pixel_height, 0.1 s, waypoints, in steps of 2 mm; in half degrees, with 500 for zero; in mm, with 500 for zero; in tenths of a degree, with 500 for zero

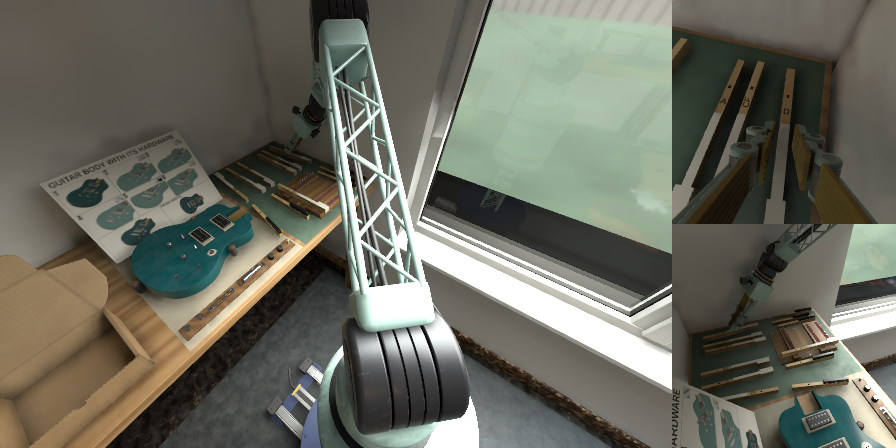R -221 669 1181, -51 79 34, 53 -2 85, 25. Base. Camera 1577, 0 72 70, 100 0 0

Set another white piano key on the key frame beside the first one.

R291149447501500500500 B499500500
